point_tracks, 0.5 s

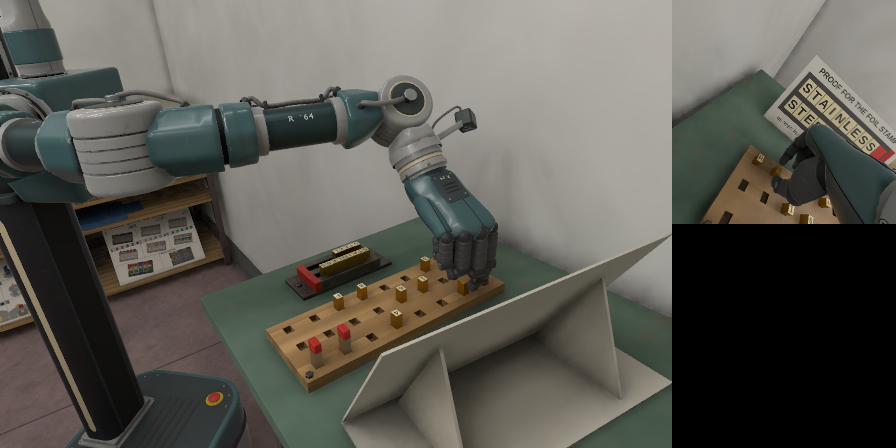R 161 66 563, 9 90 43, 51 32 -79, 7, tips 15 31 124, 15 63 125, 6 43 74, -10 40 66, -21 39 60. Camera 353, -9 -90 -43
0: (465.4, 186.2, 0.511)
1: (454.3, 270.4, 0.573)
2: (470.4, 279.4, 0.552)
3: (0.015, 0.031, 0.124)
4: (0.015, 0.063, 0.125)
5: (0.006, 0.043, 0.074)
6: (-0.010, 0.040, 0.066)
7: (-0.021, 0.039, 0.060)

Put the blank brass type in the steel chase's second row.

0: (465.1, 190.6, 0.514)
1: (454.7, 274.2, 0.575)
2: (469.7, 282.8, 0.555)
3: (0.015, 0.033, 0.124)
4: (0.015, 0.062, 0.125)
5: (0.006, 0.043, 0.073)
